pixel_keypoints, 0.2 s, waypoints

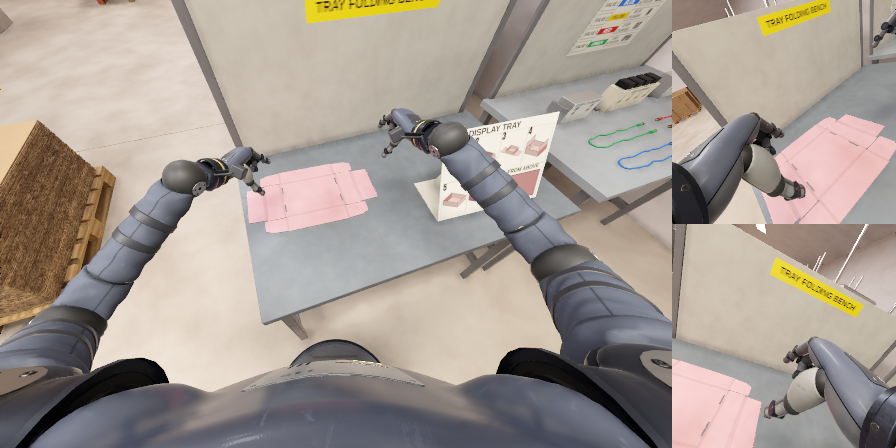R 134 -242 653, -34 14 93, -10 -99 11, 49, tips 15 2 126, 15 89 128, 6 44 73, -10 40 65, -21 39 59. L -200 -135 642, 34 26 90, -7 96 -25, 55, tips 15 2 125, 15 -92 127, 6 -44 75, -10 -40 66, -22 -39 60. Base. Camera 702, 0 -54 -84

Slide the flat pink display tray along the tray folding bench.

R561335558541387550536359548t500505500i500495500m500500500r500500499l500500500 L394384533421437533427405526t500499500i500495498m500500500r500500499l501500500 B500500500
